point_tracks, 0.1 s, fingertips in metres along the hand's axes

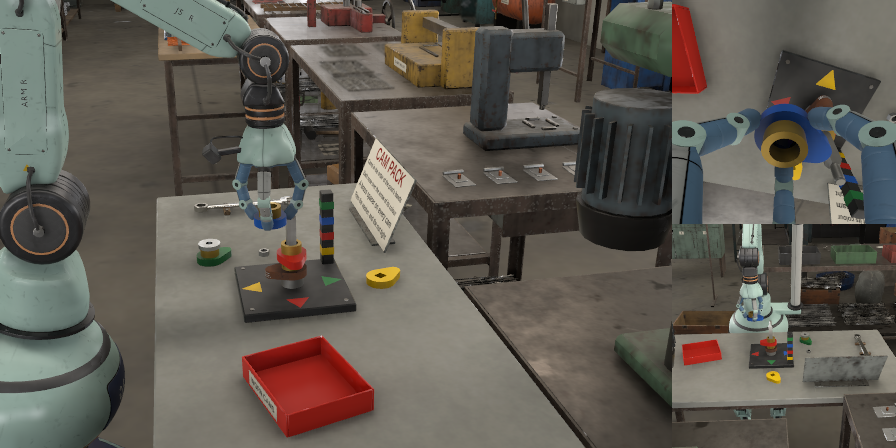R -106 -15 1241, 1 92 38, 4 -38 92, 47, tips 0 -30 146, 28 15 146, -28 16 146. Base. Camera 640, 0 -92 -38
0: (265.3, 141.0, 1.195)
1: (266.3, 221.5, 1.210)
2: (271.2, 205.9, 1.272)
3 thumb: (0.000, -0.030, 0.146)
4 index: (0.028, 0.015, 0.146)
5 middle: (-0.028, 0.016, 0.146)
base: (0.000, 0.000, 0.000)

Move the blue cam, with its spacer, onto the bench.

0: (257.3, 173.9, 1.181)
1: (257.5, 253.0, 1.203)
2: (264.9, 239.6, 1.251)
3 thumb: (0.000, -0.019, 0.142)
4 index: (0.011, 0.006, 0.140)
5 middle: (-0.011, 0.007, 0.140)
